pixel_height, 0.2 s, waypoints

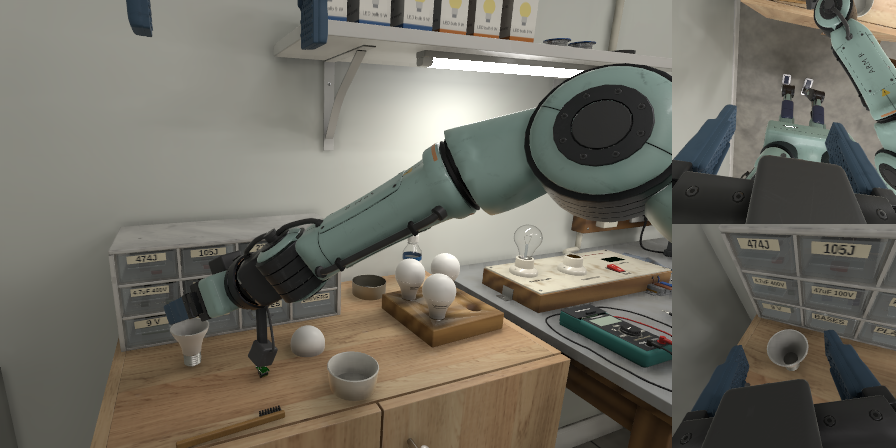R -193 259 541, -67 48 57, 64 0 77, 80. L -65 -61 272, 0 100 0, 93 0 36, 94. Camera 380, 0 25 97, 100 -1 0

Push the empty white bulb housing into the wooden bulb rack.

R193308103501500503500 L233018442
